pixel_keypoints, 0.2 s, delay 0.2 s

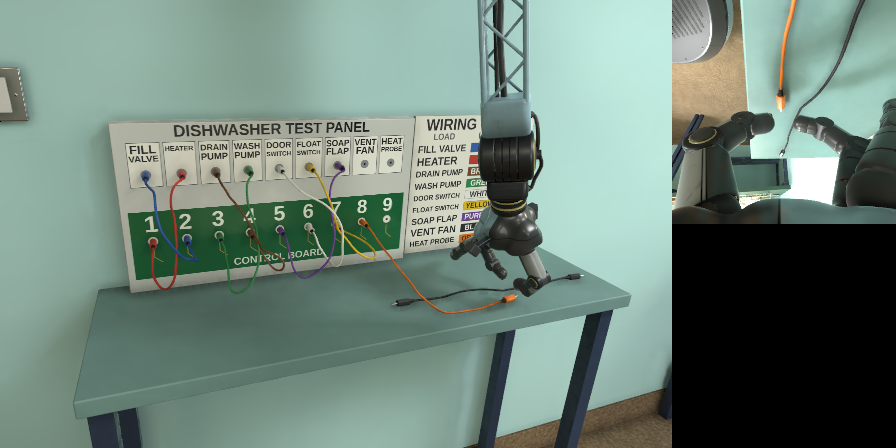R 342 112 912, 23 80 55, -47 -40 78, 23, tips 0 -24 158, 30 124 157, 0 22 160, -30 125 157. Camera 450, 3 -94 -34

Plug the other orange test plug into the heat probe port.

R657540504678612505658594510t500500500i500500500m500501500
